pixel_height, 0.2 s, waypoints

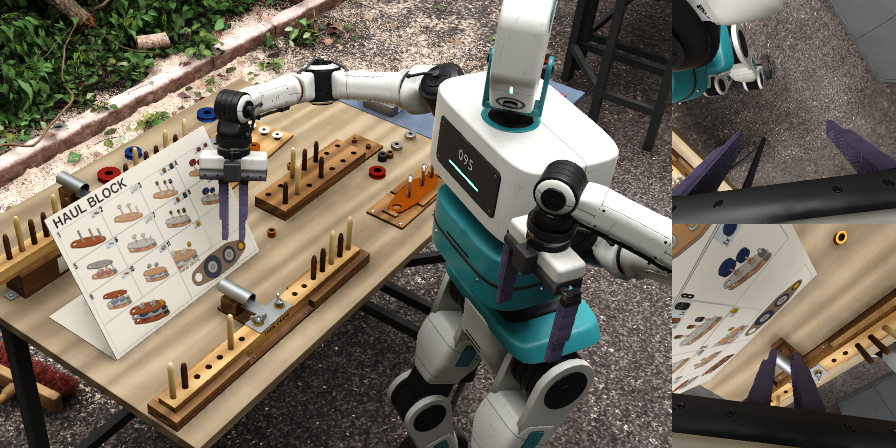R -150 1178 1479, 1 96 -29, 100 0 1, 22. L 343 997 1055, 0 100 0, 40 0 -92, 128. Base. Camera 1319, 3 61 79, 100 -5 0

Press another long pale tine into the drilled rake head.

R243212146503499499500 L527322322500500500500 B500500500
